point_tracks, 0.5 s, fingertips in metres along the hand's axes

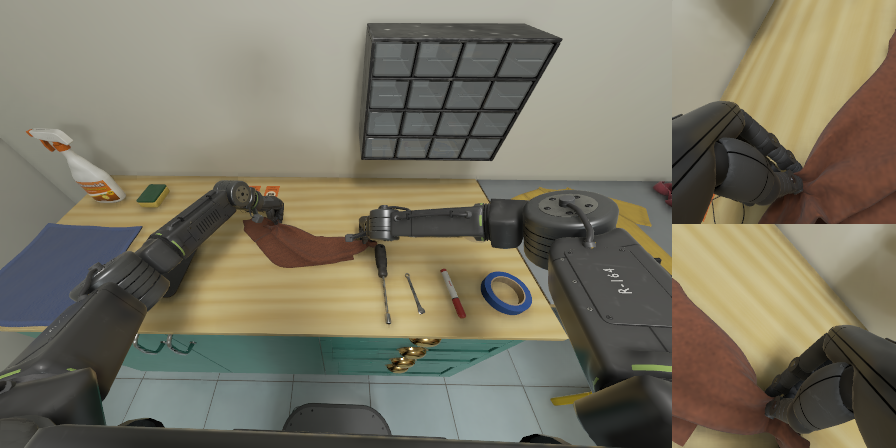R 85 47 730, 0 66 75, -11 -75 65, 0, tips 12 33 104, 18 43 106, 4 42 104, -11 38 102, -23 40 92. L -191 -10 779, 0 66 75, -65 57 -50, 0, tips 12 -34 105, 18 -44 106, 2 -40 105, -11 -39 103, -24 -40 92. Base. Head 2 49. Camera 1499, 0 -66 -75
0: (366.9, 211.1, 0.639)
1: (363.4, 240.9, 0.723)
2: (362.2, 235.8, 0.736)
3 thumb: (0.012, 0.033, 0.104)
4 index: (0.018, 0.043, 0.106)
5 middle: (0.004, 0.042, 0.104)
6 ring: (-0.011, 0.038, 0.102)
7 little: (-0.023, 0.040, 0.092)
10: (269.1, 192.1, 0.688)
11: (274.2, 221.6, 0.774)
12: (279.0, 218.1, 0.784)
13 thumb: (0.012, -0.034, 0.105)
14 index: (0.018, -0.044, 0.106)
15 middle: (0.002, -0.040, 0.105)
16 ring: (-0.011, -0.039, 0.103)
17 little: (-0.024, -0.040, 0.092)
base: (0.000, 0.000, 0.000)
head: (0.031, 0.849)

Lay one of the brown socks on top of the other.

0: (360.6, 196.8, 0.541)
1: (357.4, 233.2, 0.624)
2: (356.1, 227.4, 0.637)
3 thumb: (0.018, 0.067, 0.084)
4 index: (0.016, 0.022, 0.095)
5 middle: (0.004, 0.034, 0.100)
6 ring: (-0.011, 0.039, 0.102)
10: (249.2, 176.8, 0.588)
11: (257.9, 212.4, 0.674)
12: (263.5, 208.6, 0.684)
13 thumb: (0.018, -0.070, 0.083)
14 index: (0.016, -0.022, 0.095)
15 middle: (0.005, -0.031, 0.100)
16 ring: (-0.011, -0.038, 0.103)
